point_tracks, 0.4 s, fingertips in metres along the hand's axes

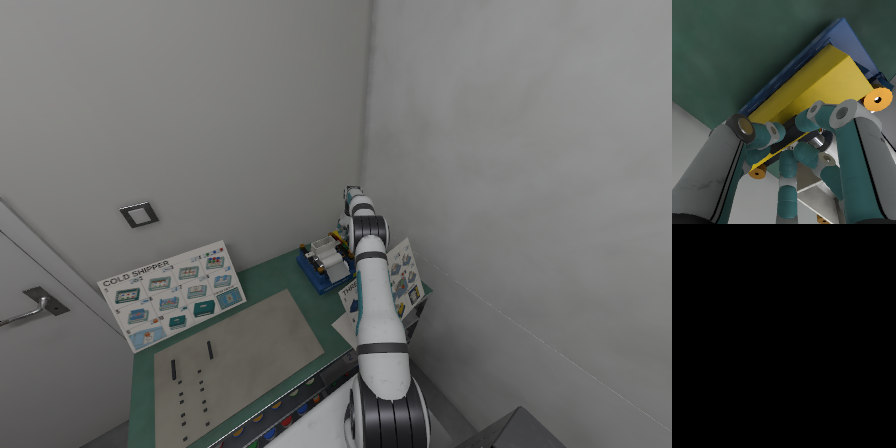R 60 58 1128, -5 73 68, -90 26 -35, 18, tips 0 -12 145, 27 -7 144, 8 17 142, -8 19 146, -19 -8 142. Base. Camera 906, 0 -80 -60
0: (349.2, 216.7, 1.047)
1: (350.3, 233.6, 1.134)
2: (343.6, 235.7, 1.121)
3 thumb: (0.000, -0.012, 0.145)
4 index: (0.027, -0.007, 0.144)
5 middle: (0.008, 0.017, 0.142)
6 ring: (-0.008, 0.019, 0.146)
7 little: (-0.019, -0.008, 0.142)
base: (0.000, 0.000, 0.000)

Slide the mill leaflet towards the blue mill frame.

0: (354.0, 207.9, 0.986)
1: (358.3, 225.4, 1.080)
2: (344.2, 229.7, 1.053)
3 thumb: (0.000, -0.036, 0.147)
4 index: (0.046, -0.014, 0.146)
5 middle: (0.024, 0.034, 0.146)
6 ring: (-0.021, 0.030, 0.146)
7 little: (-0.042, -0.014, 0.147)
